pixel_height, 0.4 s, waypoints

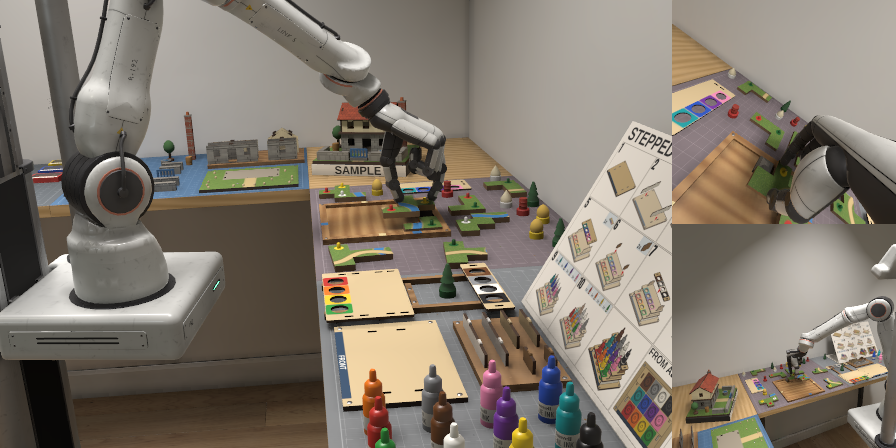R 141 403 1453, 0 100 2, 100 0 5, 29, tips 22 32 177, 21 99 178, 9 64 90, -15 60 80, -31 59 73. Base. Camera 464, -2 30 95, 100 5 0

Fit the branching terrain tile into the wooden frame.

R415195053500500500485t500508499i501491498m500500500r500500500l501500500 B500500500
